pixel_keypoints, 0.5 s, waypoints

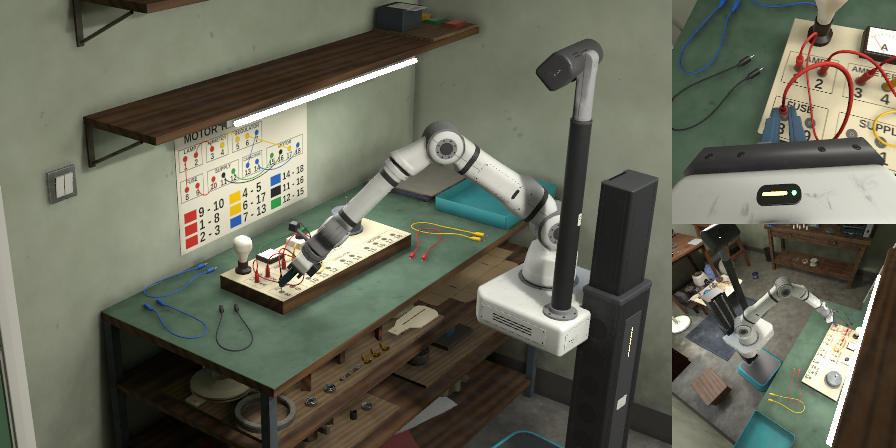R -143 156 2762, -61 60 51, 34 -38 86, 11. Base. Camera 1337, 1 -92 -40

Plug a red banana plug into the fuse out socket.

R474550502447590503450586500
